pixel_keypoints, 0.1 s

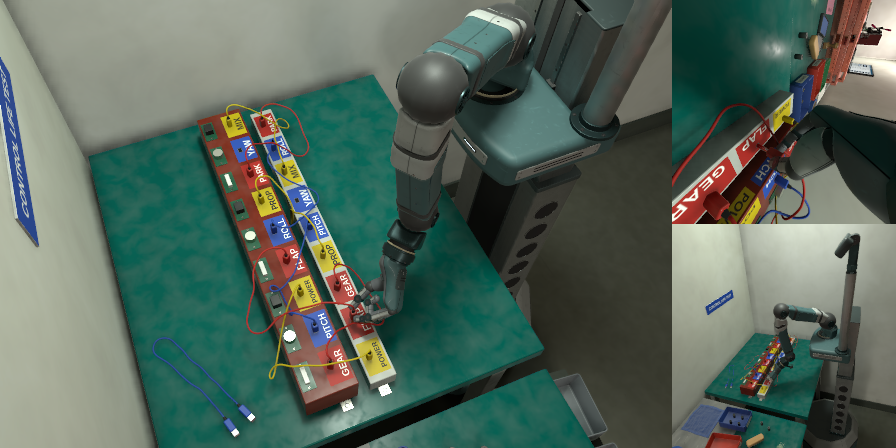R 42 175 1256, -78 47 42, 33 87 -35, 2, tips 16 35 124, 16 59 126, 7 45 64. Base. Camera 1226, 0 -55 -83

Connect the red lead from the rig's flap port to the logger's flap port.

R569592505518625504521636505t501512497i502488496m500500500 B500500500
